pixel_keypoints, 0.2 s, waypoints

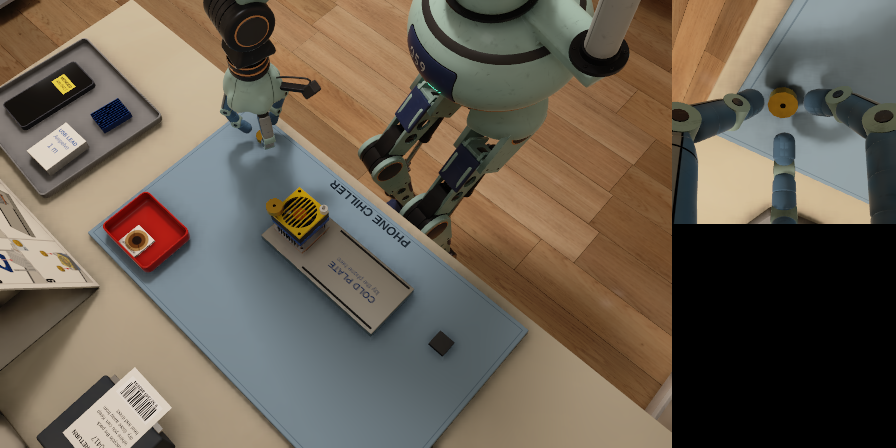R -123 -160 1035, 1 46 89, -64 69 -35, 34, tips 0 -25 146, 21 13 146, -22 13 146. Base. Camera 888, -1 -46 -89

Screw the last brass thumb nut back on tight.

R417292512438346512414379510t500500500i500500500m500500500 B500500500
